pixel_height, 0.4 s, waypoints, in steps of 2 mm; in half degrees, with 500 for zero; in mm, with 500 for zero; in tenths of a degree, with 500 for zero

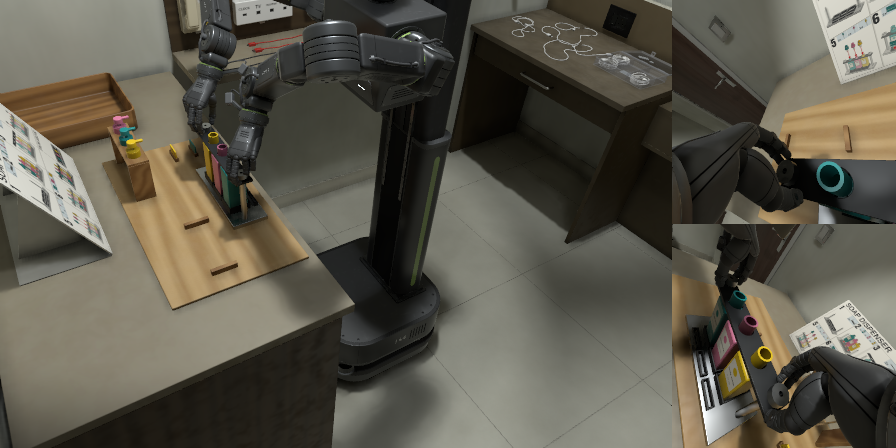R -294 744 1198, 0 100 0, -46 0 -89, 33, tips 13 16 104, 20 62 106, 6 62 105, -9 34 56, -18 33 50. L -181 748 1004, -1 100 0, 33 0 94, 36, tips 10 -14 105, 20 -62 105, 5 -63 105, -8 -35 54, -18 -32 49. Base. Camera 1698, 3 66 75, 100 -4 0

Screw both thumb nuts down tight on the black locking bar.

R204125476500500500501t499500500i500501500m500500500r500500500l500500500 L240173475500486500496t503496500i500500500m500501500r500501501l500499501 B500500500
